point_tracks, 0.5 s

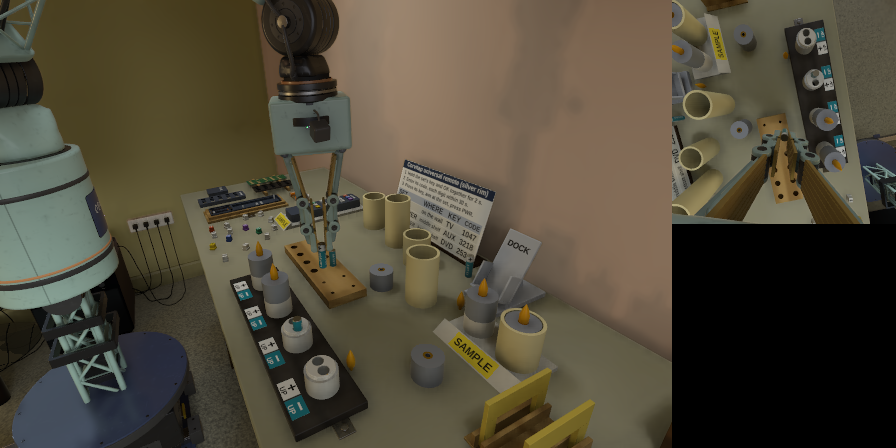R -27 23 669, 6 90 43, -99 10 -7, 13. Base. Camera 430, -6 -91 -42
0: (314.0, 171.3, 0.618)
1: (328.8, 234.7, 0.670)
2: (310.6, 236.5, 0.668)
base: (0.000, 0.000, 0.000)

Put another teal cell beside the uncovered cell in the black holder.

0: (284.3, 198.0, 0.527)
1: (302.8, 267.9, 0.583)
2: (283.3, 272.7, 0.574)
